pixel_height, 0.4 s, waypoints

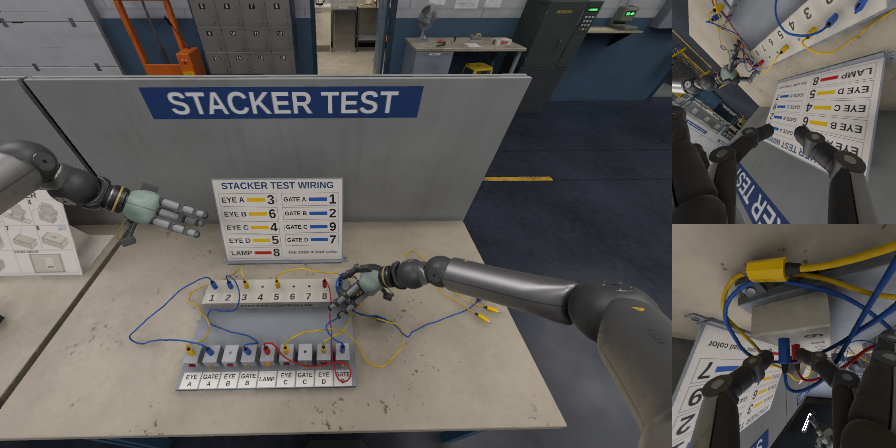R 24 713 449, -75 60 27, -32 3 -95, 24, tips 0 -21 145, 23 101 131, 0 20 146, -23 102 130. L -363 475 478, 72 65 22, -62 49 61, 23, tips 0 21 145, 23 -102 129, 0 -19 147, -23 -99 133. Base. Head 0 45. Camera 789, 0 71 70, 100 0 0

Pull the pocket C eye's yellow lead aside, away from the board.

R355282091493500481500t500499500i500502498m500500501r500500499 L194221314500500500501t500500500i500500500m500500500r500497497 B500500500
